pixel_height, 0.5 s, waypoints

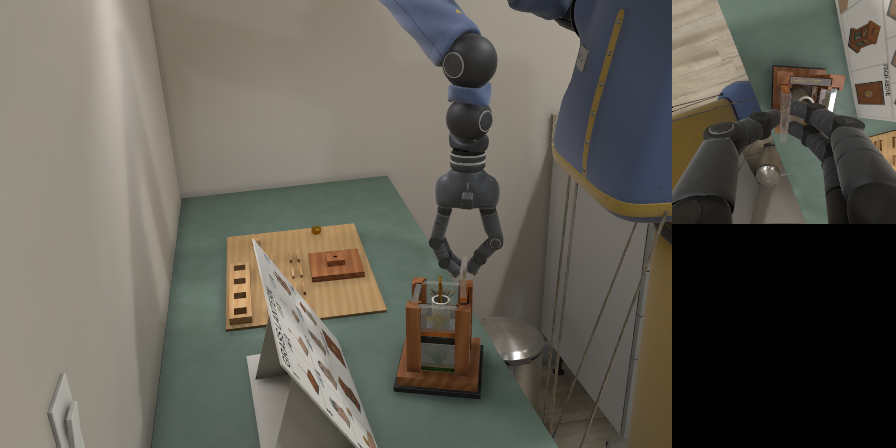R 196 613 1147, -3 100 -9, -98 -1 22, 7, tips 0 -14 176, 15 15 178, -15 15 178. Base. Camera 850, -2 41 91, 100 6 0

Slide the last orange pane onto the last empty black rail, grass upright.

R464266232510500498493t500512495i500489496m500488495 B500500500
